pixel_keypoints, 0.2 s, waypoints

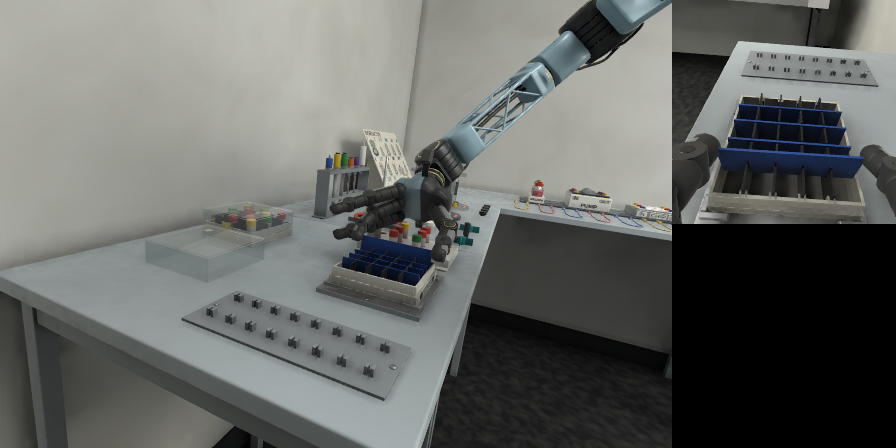R 112 28 637, -43 59 -69, -90 -20 39, 119, tips 0 -67 180, 30 126 156, 0 76 179, -30 127 155. Camera 235, 9 -97 -23

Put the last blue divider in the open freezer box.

R581469503599538508529517499t500511501i500500500m500485502r500501499
